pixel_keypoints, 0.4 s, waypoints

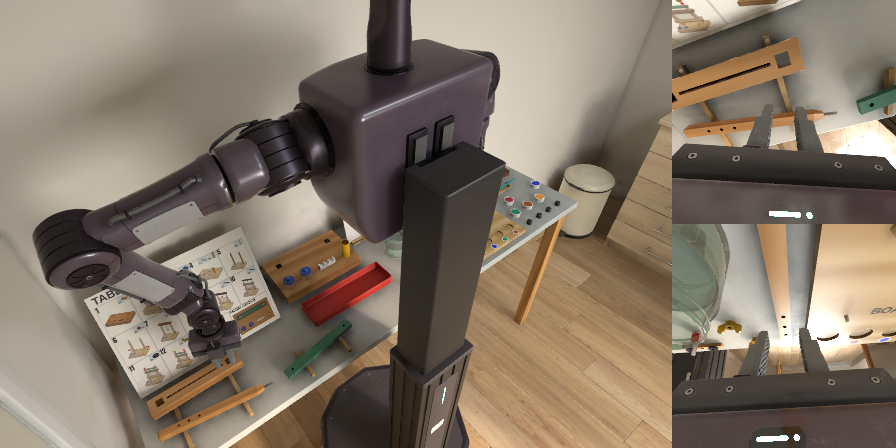R 312 62 1382, 38 91 17, 81 -42 40, 34. L -274 338 1042, 6 75 66, 97 -20 13, 24. Base. Camera 1797, -7 -75 -66

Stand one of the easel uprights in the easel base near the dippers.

R587498505593552506604541505 L377660500 B500500500
